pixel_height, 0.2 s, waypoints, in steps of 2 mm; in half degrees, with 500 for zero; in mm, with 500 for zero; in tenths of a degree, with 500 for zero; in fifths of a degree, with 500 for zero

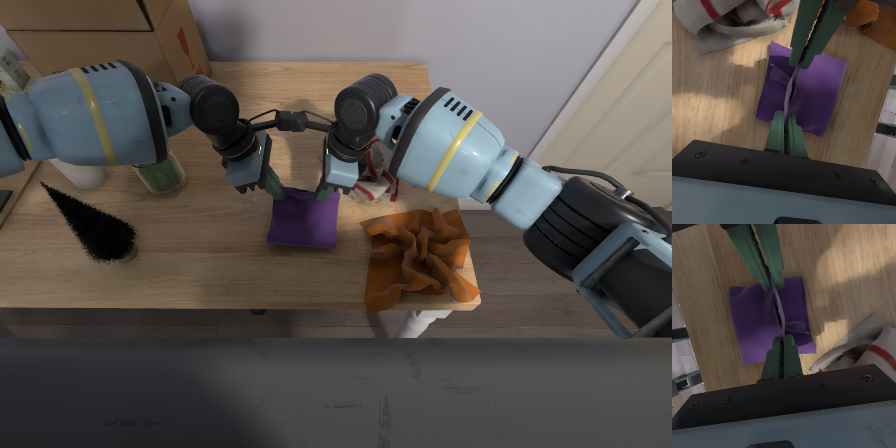R -26 502 381, -33 94 -2, 0 2 100, 3. L -111 502 384, 34 94 -1, 0 -2 -100, 4. Base. Head 0 58. Camera 1337, 0 85 53, 100 0 0

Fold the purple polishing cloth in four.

R322190409487500500502 L279190409487500501502 B500500500
